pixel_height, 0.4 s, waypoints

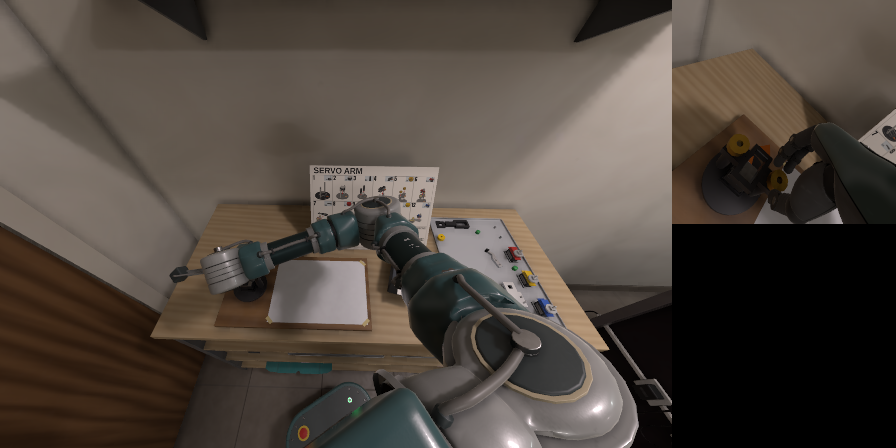R -240 576 307, 0 100 0, -14 0 99, 26, tips 14 26 124, 24 67 125, 6 67 125, -11 43 56, -22 41 51. Base. Head -29 50. Camera 703, 0 77 64, 100 0 0

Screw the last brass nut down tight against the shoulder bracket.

R252271124500438500503t501499500i500503500m500501500r500499506l501498505 B500500500 E500500
